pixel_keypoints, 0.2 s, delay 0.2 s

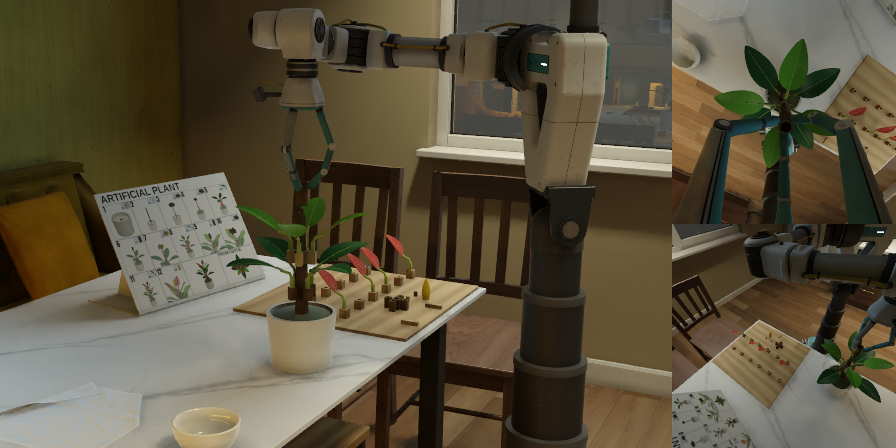R -66 -77 1865, -1 98 20, 46 -17 87, 18, tips 0 -13 199, 15 9 199, -14 8 199. Base. Camera 698, 1 -98 -22

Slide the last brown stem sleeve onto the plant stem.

R466355500463449504469447497t500505499i491495497m508496498 B500500500
